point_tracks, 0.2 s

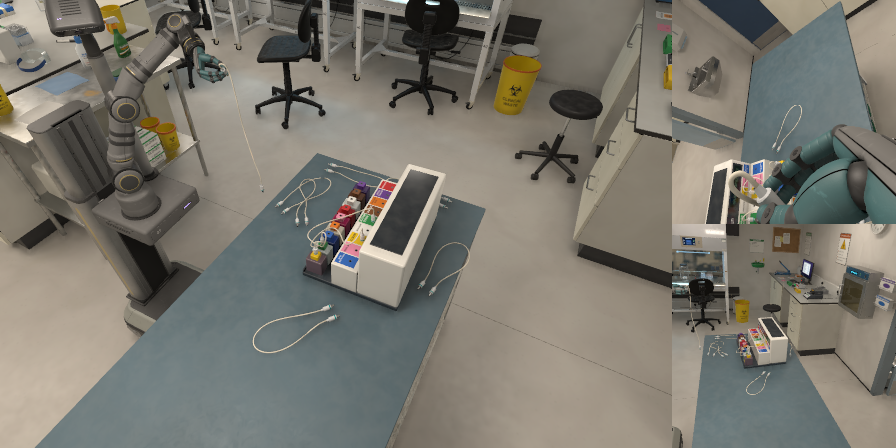R -348 -468 1237, 95 29 -13, -30 95 -6, 8, tips 13 28 105, 20 49 106, 5 49 105. Base. Camera 1977, -1 -69 -72
0: (185.7, 60.5, 1.252)
1: (222.6, 65.6, 1.238)
2: (219.7, 74.2, 1.236)
3: (0.013, 0.028, 0.105)
4: (0.020, 0.049, 0.106)
5: (0.005, 0.049, 0.105)
base: (0.000, 0.000, 0.000)

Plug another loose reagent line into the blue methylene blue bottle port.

0: (185.7, 60.5, 1.252)
1: (222.2, 66.9, 1.238)
2: (220.1, 73.0, 1.237)
3: (0.015, 0.045, 0.099)
4: (0.018, 0.040, 0.103)
5: (0.005, 0.042, 0.102)
